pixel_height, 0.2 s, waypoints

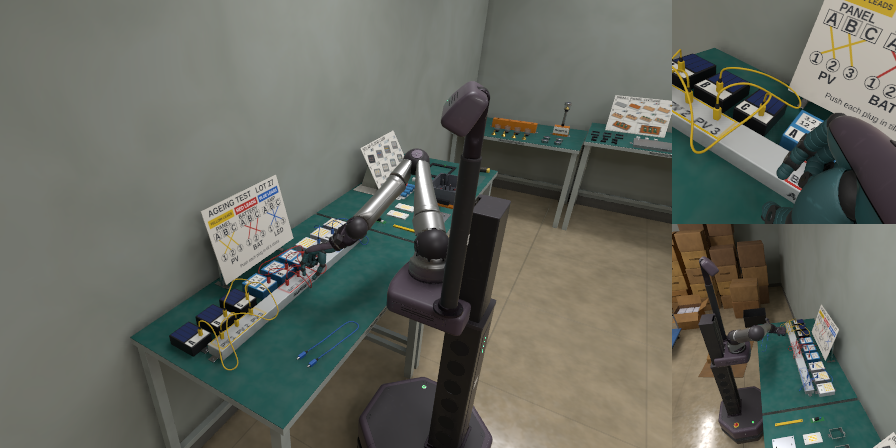R -91 885 1280, -27 91 -31, -92 -15 36, 12, tips 15 28 125, 15 66 125, 6 44 74, -10 40 66, -22 39 60. Base. Camera 1040, 0 47 88, 100 0 0

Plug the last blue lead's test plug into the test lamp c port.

R309287154487515500501t500500500i500500500m500500500r500500500l500500500 B500500500
